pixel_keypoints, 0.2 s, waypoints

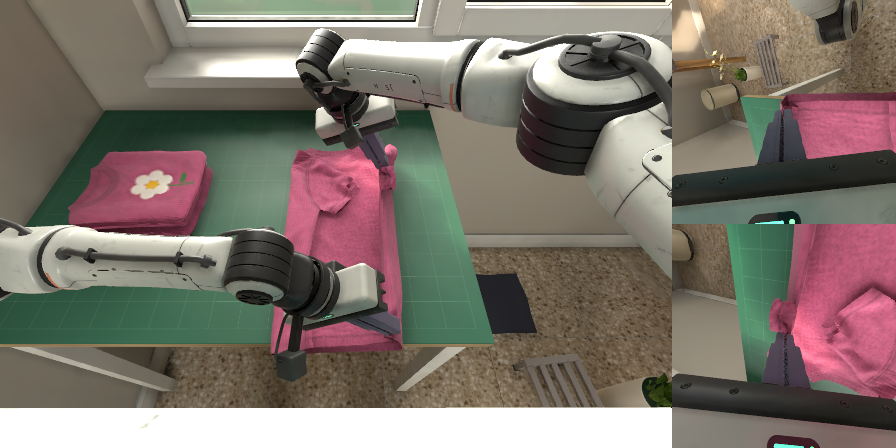R 92 -129 637, 42 34 84, -91 16 39, 2. L 83 157 484, 62 44 65, -79 35 51, 3. Base. Head 0 55. Camera 1295, 0 -57 -82

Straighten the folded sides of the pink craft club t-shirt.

R509364511535411514528413511 L483625536536654509544649510 B501500500
